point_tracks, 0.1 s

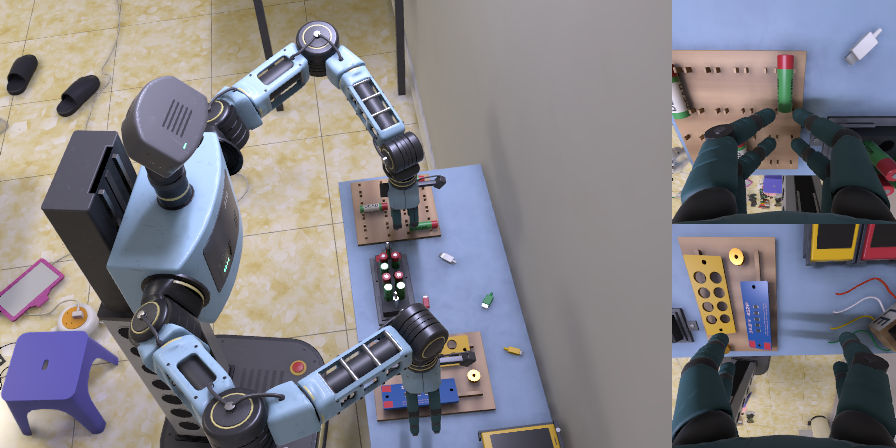R 148 297 1338, 9 60 80, 8 79 -60, 112, tips 19 -66 131, 19 66 131, -19 66 131, -19 -66 131. L 151 -12 1697, 8 60 80, 8 79 -60, 17, tips 19 16 131, 19 -17 131, -19 -16 131, -19 16 131. Base. Camera 1411, -9 -60 -80
0: (418.8, 360.4, 1.243)
1: (413.8, 357.5, 1.378)
2: (424.5, 426.8, 1.299)
3: (0.019, -0.066, 0.131)
4: (0.019, 0.066, 0.131)
5: (-0.019, 0.066, 0.131)
6: (-0.019, -0.066, 0.131)
10: (401.7, 183.3, 1.602)
11: (403.6, 224.1, 1.686)
12: (401.4, 211.1, 1.709)
13: (0.019, 0.016, 0.131)
14: (0.019, -0.017, 0.131)
15: (-0.019, -0.016, 0.131)
16: (-0.019, 0.016, 0.131)
base: (0.000, 0.000, 0.000)

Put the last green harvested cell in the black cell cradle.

10: (401.7, 185.7, 1.606)
11: (403.6, 226.2, 1.691)
12: (401.4, 213.2, 1.713)
13: (0.018, 0.017, 0.131)
